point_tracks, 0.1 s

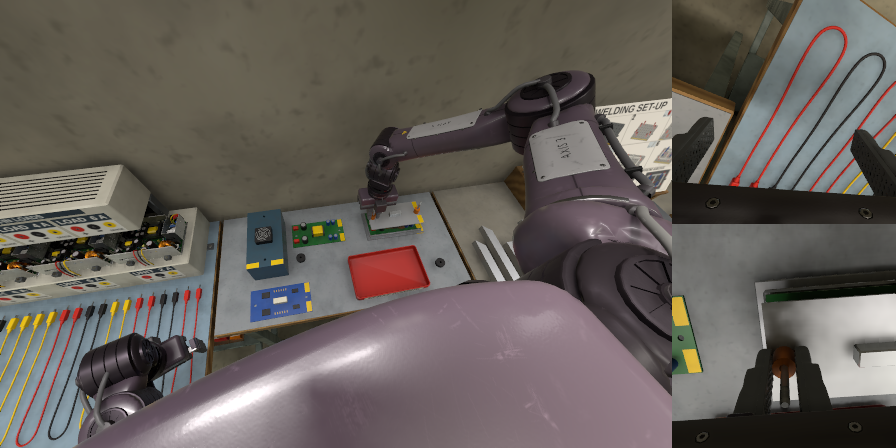R 124 -30 812, 0 53 85, 99 -14 9, 17. L -355 306 534, -18 49 85, -83 39 -40, 110. Base. Camera 747, 0 -53 -85
0: (377.6, 190.8, 0.710)
1: (366.8, 214.7, 0.810)
2: (377.6, 213.2, 0.814)
10: (146.2, 363.0, 0.432)
11: (138.0, 382.8, 0.507)
12: (203.4, 345.4, 0.560)
base: (0.000, 0.000, 0.000)

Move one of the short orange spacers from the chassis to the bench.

0: (378.1, 188.7, 0.703)
1: (368.0, 213.0, 0.803)
2: (377.2, 211.7, 0.806)
10: (146.3, 363.0, 0.431)
11: (138.1, 382.8, 0.507)
12: (203.4, 345.4, 0.560)
